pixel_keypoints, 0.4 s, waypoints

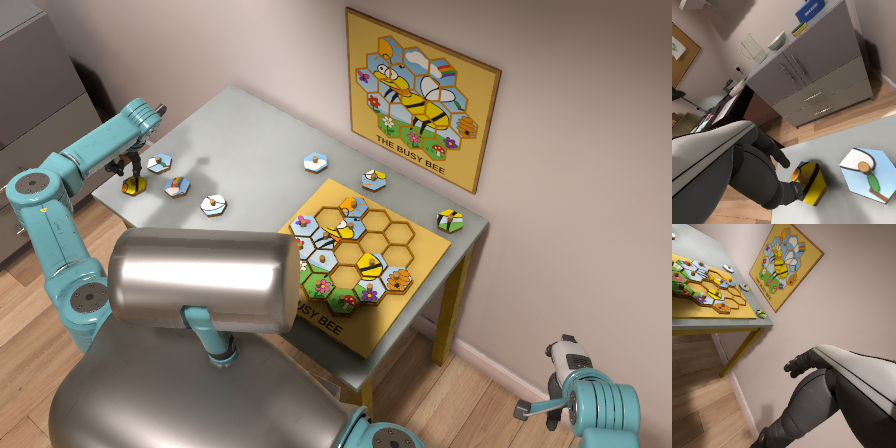R 339 253 927, 5 59 80, 24 -79 57, 96, tips 15 -12 123, 21 106 124, 4 106 125. L -500 -124 1429, 6 60 80, 99 8 -13, 13, tips 15 -27 124, 15 -67 125, 6 -43 74. Base. Camera 1104, -5 -60 -80

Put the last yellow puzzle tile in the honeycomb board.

R735692500 L275373506300425506287424506t500499499i500501500m500500500 B500500500
